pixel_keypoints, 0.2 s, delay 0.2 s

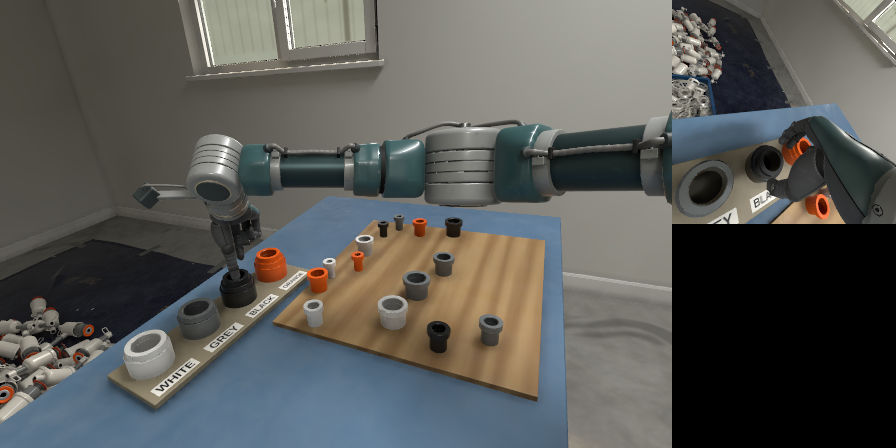R -179 69 677, 8 91 40, -23 -37 90, 55, tips 15 12 125, 24 81 126, 6 82 125, -10 40 62, -21 39 58. Base. Camera 406, -9 -91 -40

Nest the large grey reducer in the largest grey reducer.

R438442476452556473445525482t500499500i500500500m500500500r500500503l500500501 B500500500
